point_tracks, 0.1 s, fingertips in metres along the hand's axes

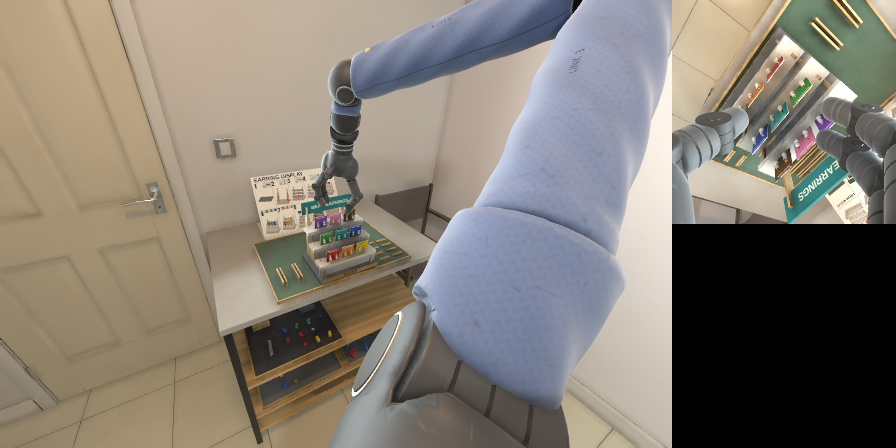R 0 -64 817, -9 77 63, -87 -37 32, 60, tips 0 -42 177, 15 40 178, -15 40 178. Base. Head -62 28. Camera 653, 0 -88 -48
0: (338.7, 168.7, 0.741)
1: (346.0, 207.1, 0.804)
2: (324.1, 198.6, 0.829)
3 thumb: (0.000, -0.042, 0.177)
4 index: (0.015, 0.040, 0.178)
5 middle: (-0.015, 0.040, 0.178)
base: (0.000, 0.000, 0.000)
head: (-1.083, 0.495)

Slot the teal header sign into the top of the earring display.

done
